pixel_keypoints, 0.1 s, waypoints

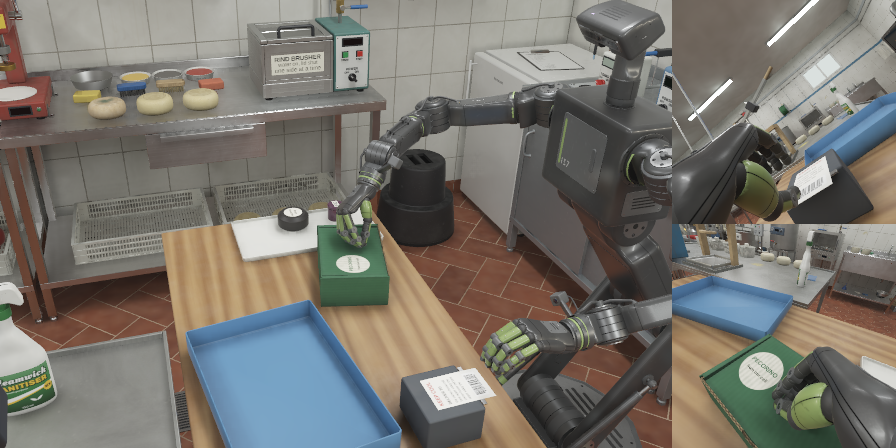R 60 42 1593, 20 98 5, -90 20 -39, 0, tips 14 42 123, 21 51 126, 4 51 125, -12 54 119, -27 53 109. L 285 250 1194, -73 67 11, 61 57 55, 28, tips 15 -26 124, 21 -68 125, 4 -69 125, -13 -69 121, -28 -70 109. Base. Camera 1786, 1 -87 -50

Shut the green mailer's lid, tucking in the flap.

R514455502529526502521530502t501502500i500497499m499500500r499506503l500500500 L706639502662715503648694501t500500500i500500501m500499501r500501500l500501500 B501500500
